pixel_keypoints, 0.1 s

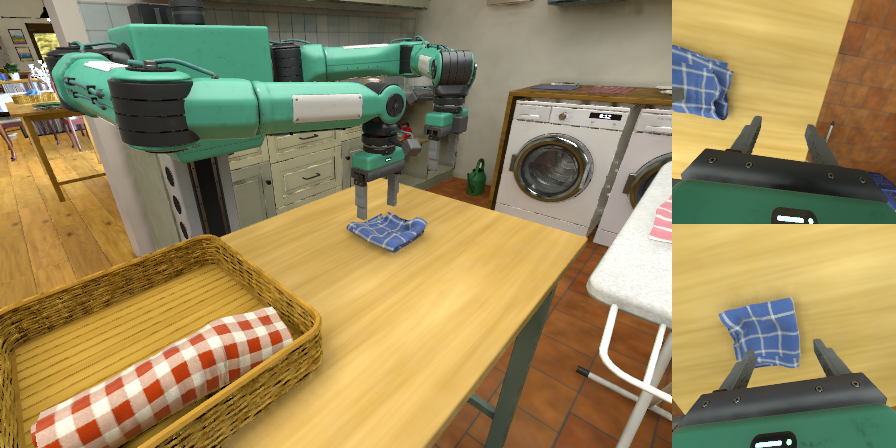R 88 -38 719, 3 89 45, -74 32 -59, 85. L 259 -152 828, 3 89 46, 74 -33 58, 65. Base. Camera 380, -3 -89 -46

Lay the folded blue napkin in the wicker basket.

R540406514549480498527494529 L610330500 B500500500
